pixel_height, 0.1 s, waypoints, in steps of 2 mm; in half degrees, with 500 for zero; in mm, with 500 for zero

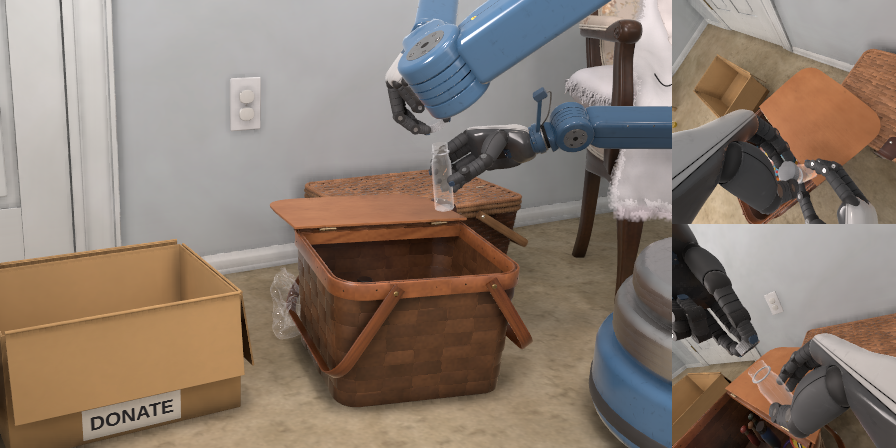R 248 455 1811, -73 53 -44, -53 -2 85, 33, tips 21 41 176, 30 95 178, 6 94 178, -17 89 173, -39 92 155. L 211 340 1812, 47 88 4, 87 -46 17, 28, tips 22 -40 176, 33 -89 177, 9 -89 178, -14 -60 79, -31 -60 72. Camera 807, 1 30 95, 100 -3 0

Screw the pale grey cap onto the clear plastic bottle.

R446174176500500500486t502531490i499479494m501486495r500501500l499501500 L430121233495492500486t503465487i497516495m499518492r500500500l501500500
